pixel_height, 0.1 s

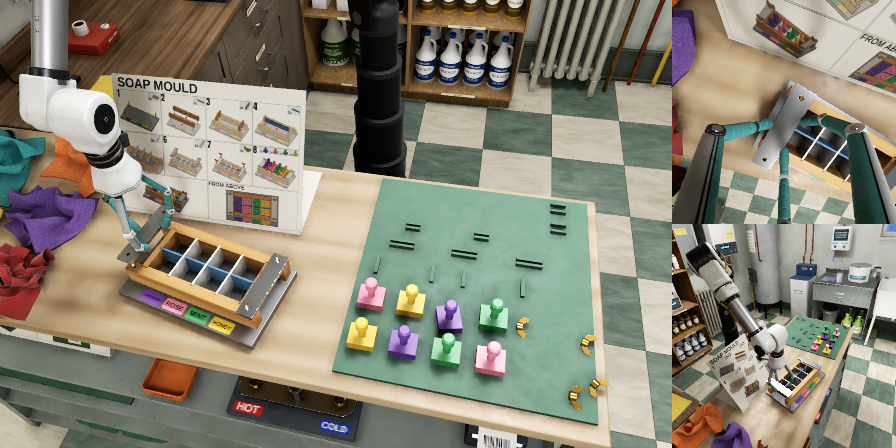R -421 815 683, 1 100 1, 91 0 -42, 49, tips 0 -25 201, 29 17 200, -29 17 199. Base. Camera 914, -5 76 64, 100 6 0

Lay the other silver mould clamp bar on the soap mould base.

R148233094501500500485t500515496i498489499m502489499 B500500500
